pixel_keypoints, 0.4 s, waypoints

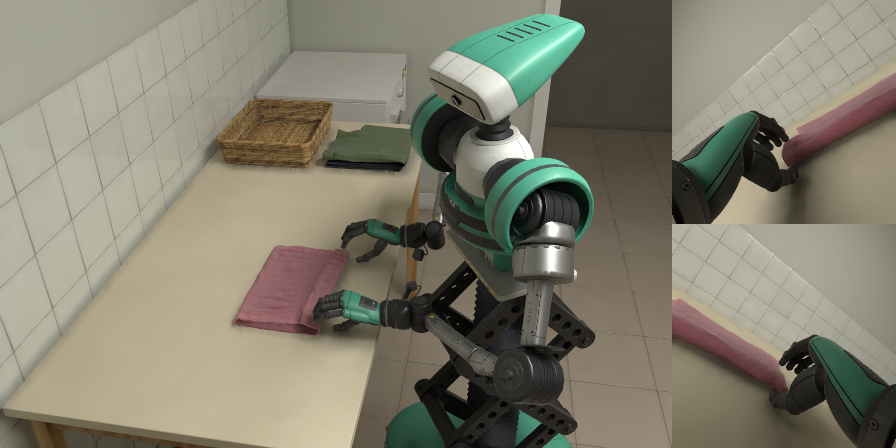R 46 72 1830, -70 56 45, -69 -70 -20, 42, tips 15 19 124, 21 75 125, 4 75 125, -12 76 121, -27 77 109. L -17 221 1591, -69 51 52, 70 66 28, 41, tips 15 -19 124, 21 -75 125, 4 -75 125, -13 -75 121, -27 -77 109. Base. Camera 1046, -4 -86 -52

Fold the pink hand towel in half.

R547505495524556496506529495t500500500i500500500m500500500r500500500l500499500 L527609495499655494483633495t500500500i500499500m500500500r500500500l500500500 B495493500
